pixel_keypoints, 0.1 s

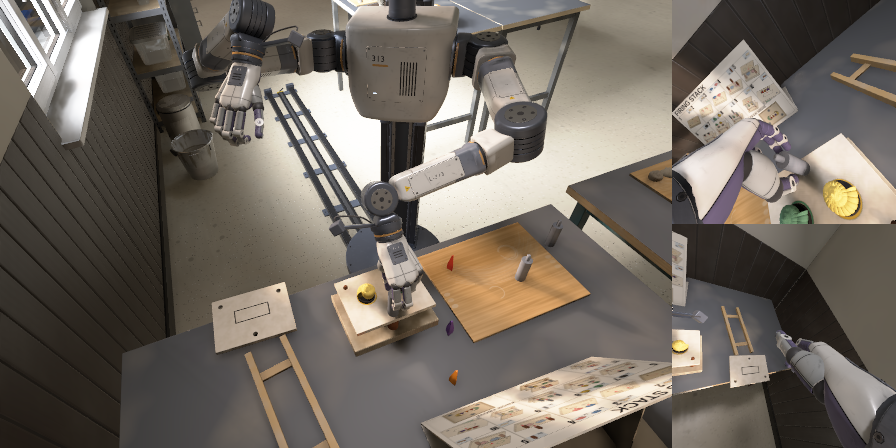R -172 -188 817, 8 70 71, -38 68 -63, 0, tips 65 95 80, 23 81 105, 5 84 111, -13 79 106, -32 69 91. L 126 156 853, 9 70 70, -34 -64 68, 35, tips 14 -22 124, 24 -72 125, 6 -72 125, -10 -40 62, -22 -39 56. Base. Camera 878, -8 -70 -71

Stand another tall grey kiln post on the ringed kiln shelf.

R403284500t500501500i501500500m500500500r500500500l500500500 L557552500549588502563621497t500501500i500500500m500500500r500500504l500500502 B500500500
